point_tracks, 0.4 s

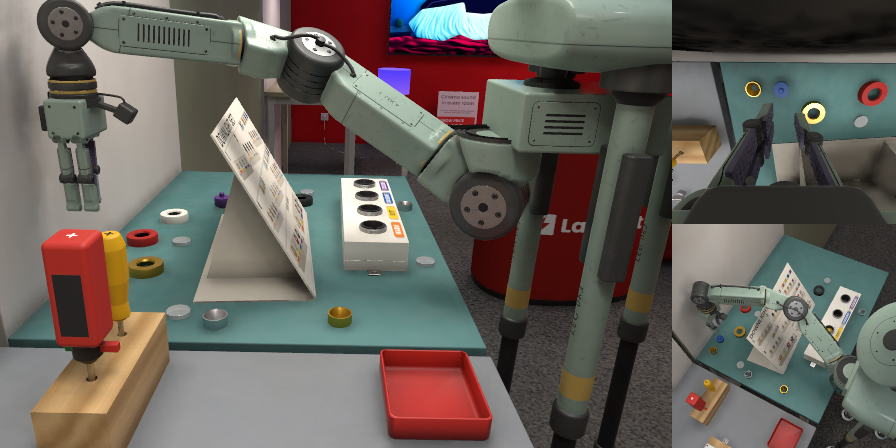R -378 -43 834, -2 94 34, -1 -34 94, 27. Base. Camera 413, 3 -94 -34
0: (76.1, 115.0, 0.793)
1: (80.0, 199.0, 0.812)
2: (93.0, 190.1, 0.856)
base: (0.000, 0.000, 0.000)

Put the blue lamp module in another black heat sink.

0: (73.0, 155.6, 0.808)
1: (77.2, 237.0, 0.828)
2: (90.3, 226.1, 0.872)
